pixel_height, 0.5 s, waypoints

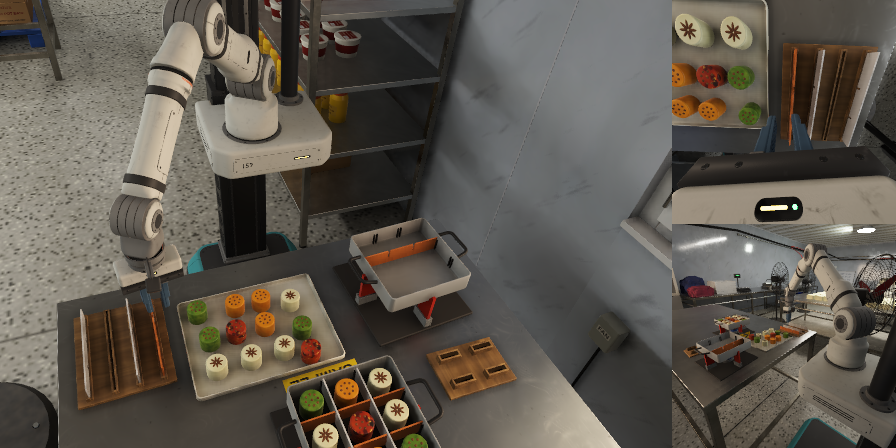R -284 813 646, 0 100 0, -87 0 -49, 21. Base. Camera 933, 5 67 74, 100 -8 0

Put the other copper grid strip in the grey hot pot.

R152322065499514501500 B500500500
